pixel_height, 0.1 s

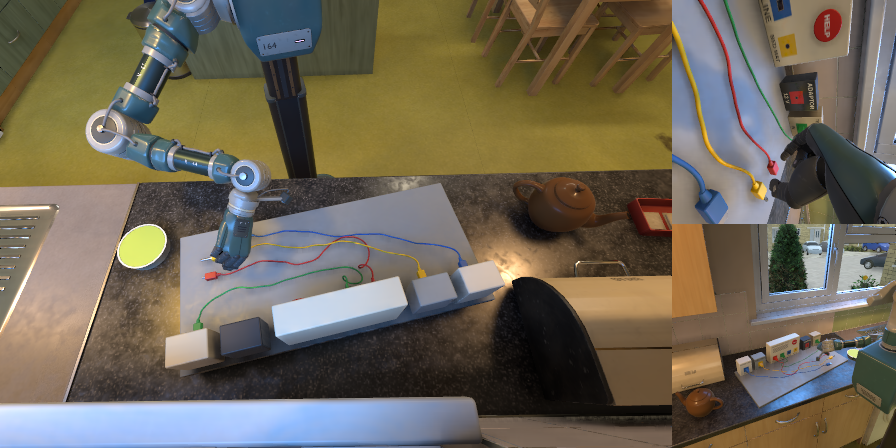R -287 703 274, -64 75 -16, 23 0 -97, 18, tips 15 24 124, 15 70 125, 7 44 74, -10 40 66, -21 39 59. Base. Camera 769, -2 89 46, 100 3 0

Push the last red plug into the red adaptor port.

R221262061500500500499t500500500i500500500m500500500r500500500l500501499 B500500500
